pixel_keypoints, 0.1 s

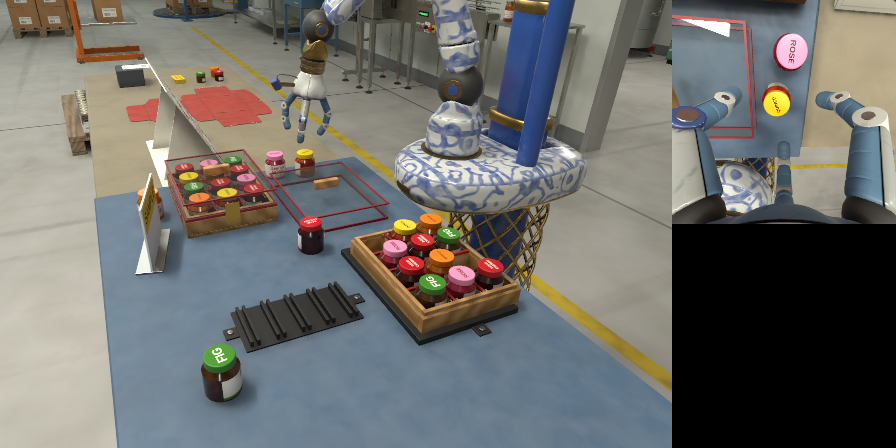R -84 -241 1277, -17 86 48, 4 -48 88, 89, tips 0 -60 147, 42 24 147, -42 24 147. Base. Camera 545, 2 -87 -49

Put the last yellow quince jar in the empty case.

R467292499461372505474353497t500504500i500500500m500500500 B500500500
